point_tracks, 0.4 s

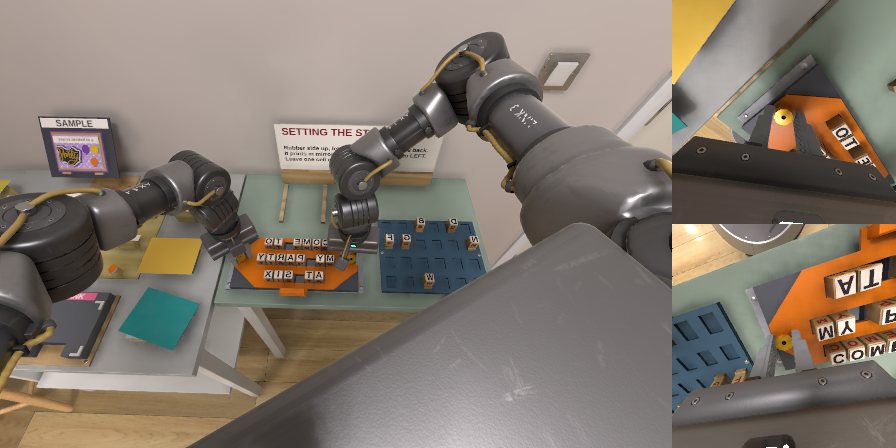R 38 87 761, 0 56 83, -100 -7 5, 23. L -238 83 769, 0 57 82, 82 -47 32, 29. Base. Head -28 55. Camera 717, 0 -57 -82
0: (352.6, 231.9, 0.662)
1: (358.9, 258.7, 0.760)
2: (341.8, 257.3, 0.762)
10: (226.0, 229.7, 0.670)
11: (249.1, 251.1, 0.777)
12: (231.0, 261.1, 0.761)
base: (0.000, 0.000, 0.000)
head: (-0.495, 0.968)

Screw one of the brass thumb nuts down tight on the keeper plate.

0: (352.5, 233.3, 0.667)
1: (354.2, 259.4, 0.765)
2: (346.2, 258.7, 0.766)
10: (225.8, 229.4, 0.670)
11: (243.7, 253.8, 0.771)
12: (236.3, 257.9, 0.765)
